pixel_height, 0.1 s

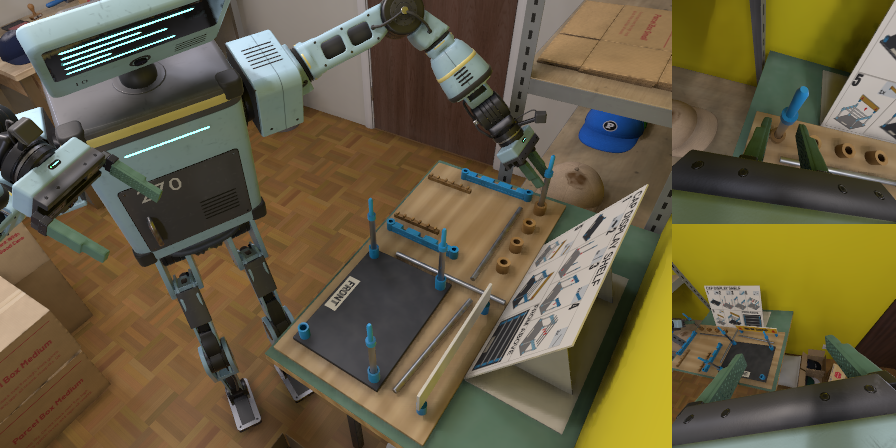R -321 427 468, 78 57 -27, -30 -5 -95, 110. L 420 818 937, 58 70 -41, -58 0 -81, 35. Base. Camera 937, -7 70 71, 99 10 0

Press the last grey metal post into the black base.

R126220510 L546184103500500500500 B500500500
